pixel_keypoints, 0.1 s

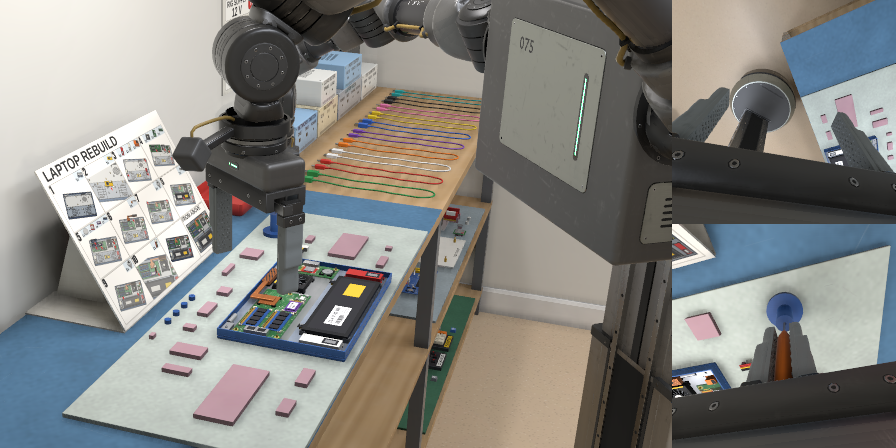R -126 -56 1948, -4 93 37, 29 -34 90, 14. L -85 37 964, -4 93 37, -62 -31 72, 110. Base. Camera 766, 4 -93 -37

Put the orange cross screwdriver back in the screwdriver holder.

R440383502437468505440463499 L418385500 B500500500
